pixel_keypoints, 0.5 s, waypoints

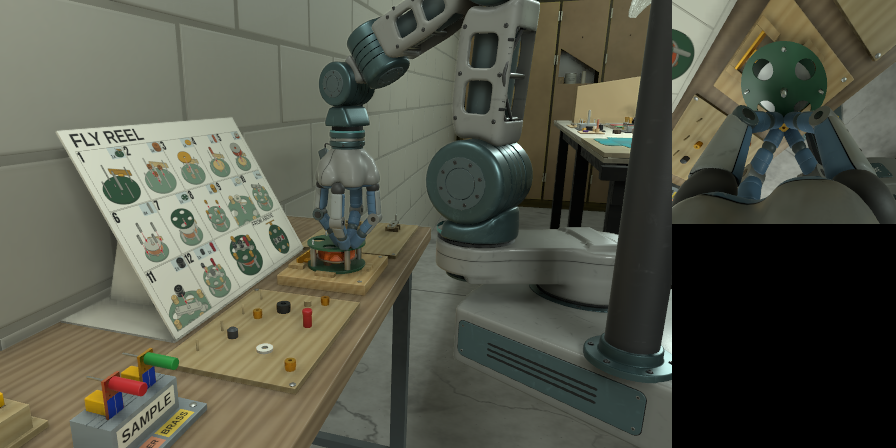R 20 25 876, 1 97 25, 94 8 -34, 8, tips 0 -14 156, 13 0 157, 0 13 157, -13 0 157. Base. Camera 317, -1 -97 -25

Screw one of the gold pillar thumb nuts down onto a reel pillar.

R510418500501519496521519504t500495500i505500500m500505500r495500500 B500500500
